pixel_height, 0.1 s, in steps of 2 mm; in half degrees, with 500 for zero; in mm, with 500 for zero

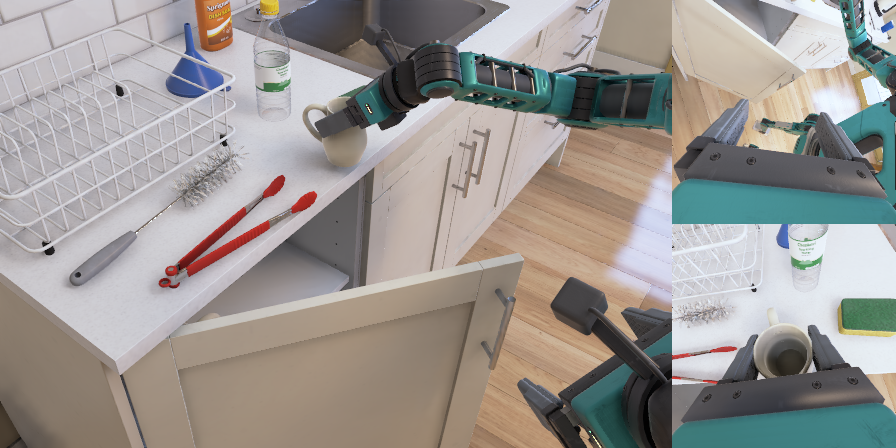R 14 543 892, -65 63 42, 54 0 84, 65. L 213 417 316, -1 66 75, 82 -43 38, 94. Camera 1539, 1 65 76, 100 -2 0

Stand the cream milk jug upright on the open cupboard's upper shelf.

R347114506500498500483 L588361561
